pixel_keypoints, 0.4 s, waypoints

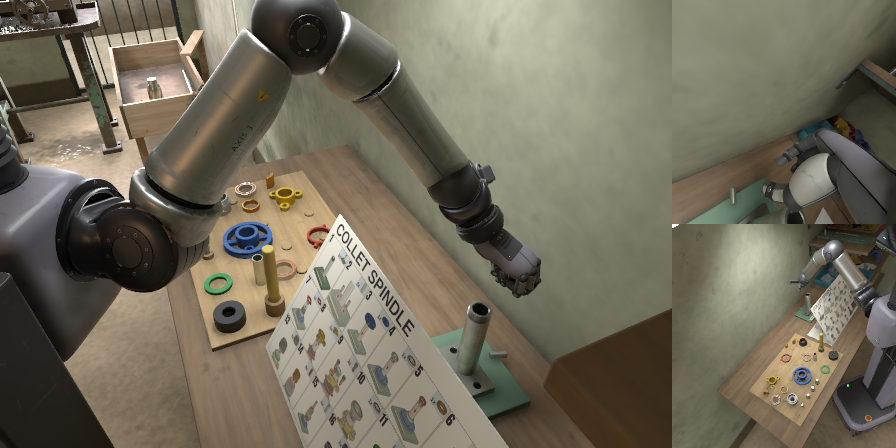R 267 90 727, 17 65 74, 73 42 -54, 14, tips 13 21 104, 13 58 105, 5 37 62, -9 34 56. Base. Camera 730, -1 -78 -62

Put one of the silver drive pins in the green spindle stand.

R704527503672600494692604513t500501500i500500500m500500500r500500500 B500500500
